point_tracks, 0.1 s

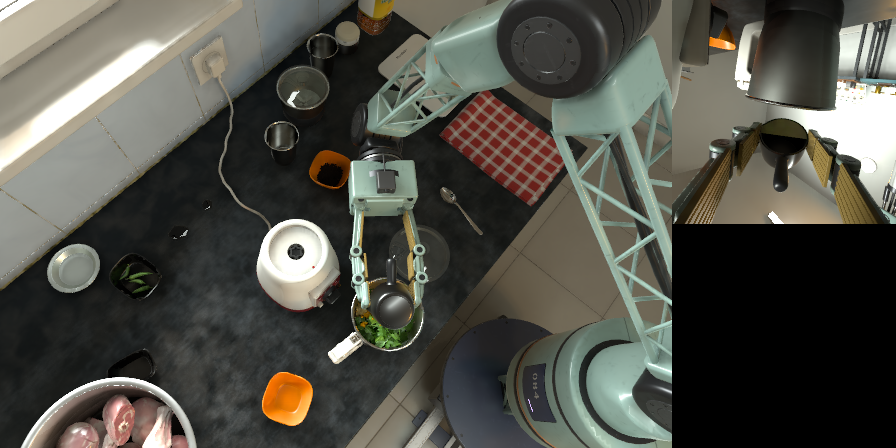R 92 118 788, 3 92 -39, 100 -2 5, 72. Base. Camera 966, 4 -36 -93
0: (383.8, 227.3, 0.835)
1: (362.2, 292.7, 0.786)
2: (415.6, 291.5, 0.790)
base: (0.000, 0.000, 0.000)

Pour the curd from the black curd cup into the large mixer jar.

0: (383.8, 227.3, 0.835)
1: (364.4, 292.6, 0.786)
2: (413.4, 291.5, 0.790)
